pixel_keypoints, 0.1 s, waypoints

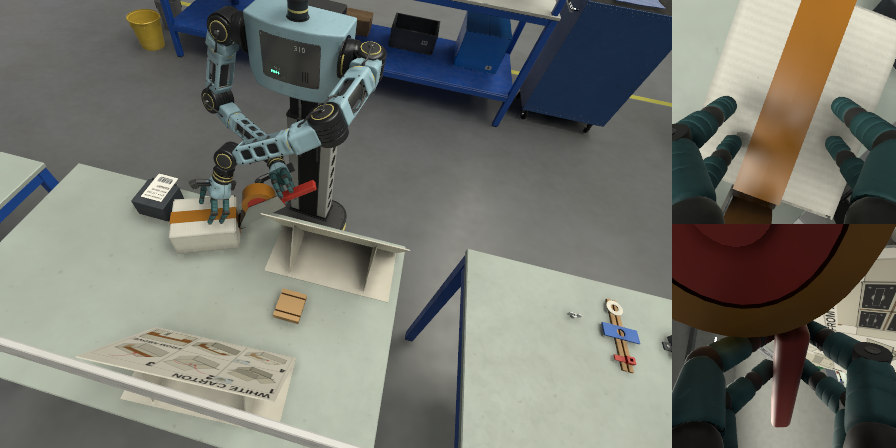R -158 -94 1112, 33 75 -57, 28 50 82, 15, tips 19 -12 129, 19 20 131, -19 17 131, -19 -14 130. L -405 -46 1113, -44 68 59, -49 -73 48, 74, tips 19 45 131, 19 -45 131, -19 -46 131, -19 45 131. Base. Camera 1835, 8 -57 -81

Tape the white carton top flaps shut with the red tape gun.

R451426522460460530462465519t500519491i500460475m500463478r500536476 L384438502371464502380494502t500499500i500501500m500500500r500500500 B500500499
